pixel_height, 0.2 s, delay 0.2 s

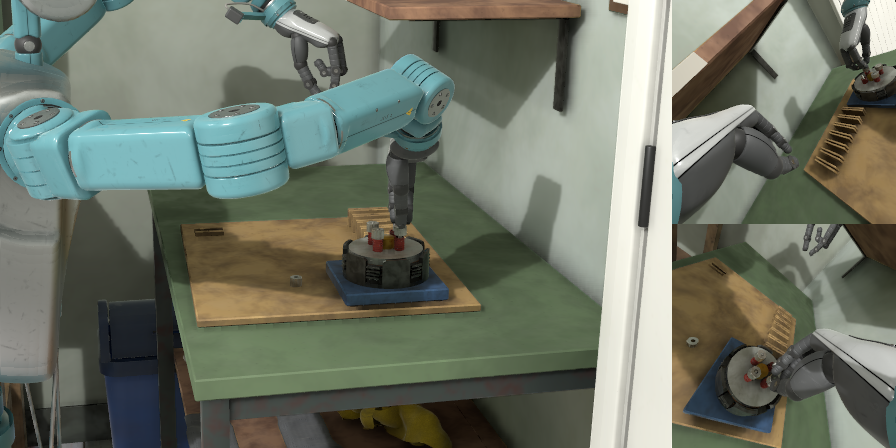R 96 439 1482, -1 100 0, 6 0 100, 5, tips 15 37 124, 24 57 125, 6 57 125. L -15 326 1814, 17 98 -5, -95 17 27, 1, tips 16 -35 124, 16 -59 125, 7 -43 74. Base. Camera 561, 0 29 96, 100 -1 0

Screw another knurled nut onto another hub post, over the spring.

R400215121500405500500t500500500i500500500m500500500 L323090235500500500501t500501500i500500500m500500500 B500500500
